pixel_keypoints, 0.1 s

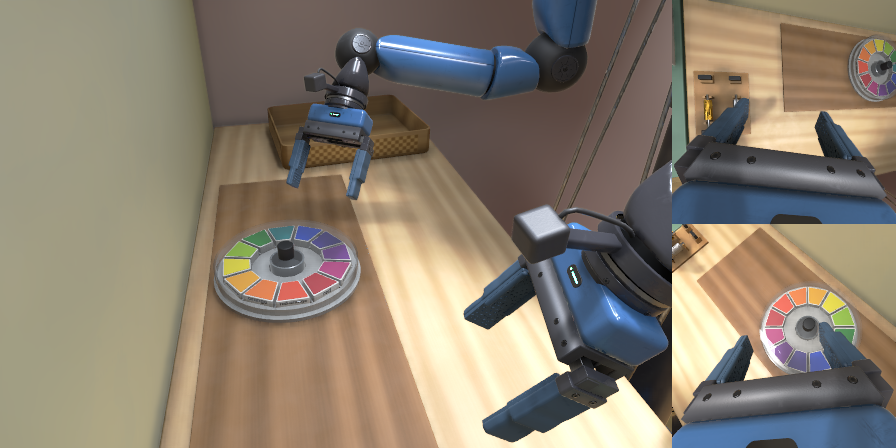R -21 -62 793, -26 96 -9, -91 -21 37, 94. L 130 114 410, -50 64 59, 6 -65 76, 94. Base. Camera 528, -3 -85 -52

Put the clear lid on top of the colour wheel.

done
